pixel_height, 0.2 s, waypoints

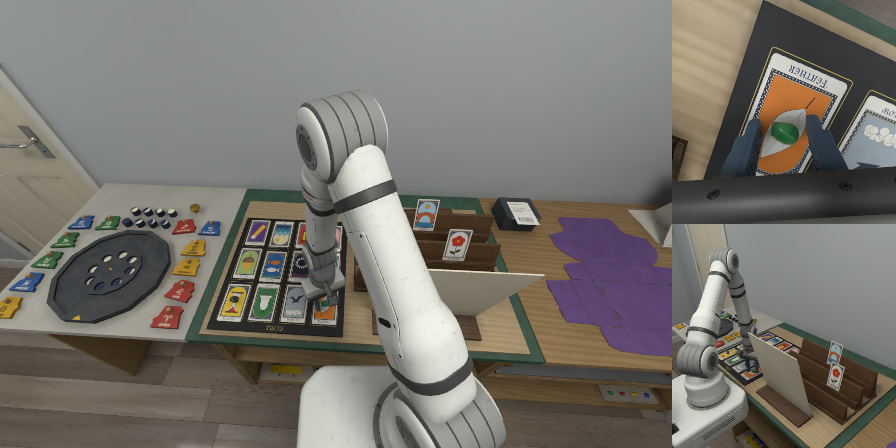R -30 769 375, 4 99 -9, -91 0 -41, 40. Base. Head 0 48. Camera 803, 0 74 67, 100 0 0

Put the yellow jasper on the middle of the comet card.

R325302041501499500500 B500500500 E501500
